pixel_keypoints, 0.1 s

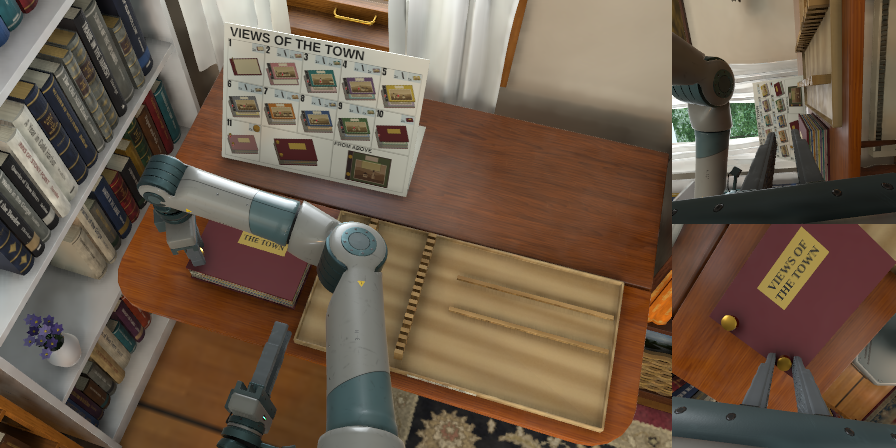R -273 55 1415, 5 49 87, 18 85 -49, 28. L -98 196 1288, 31 -84 45, 11 50 86, 24. Base. Camera 1305, -4 -49 -87

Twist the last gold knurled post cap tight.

R348495499355528497370551501 L421755500447668500443654500 B500500500
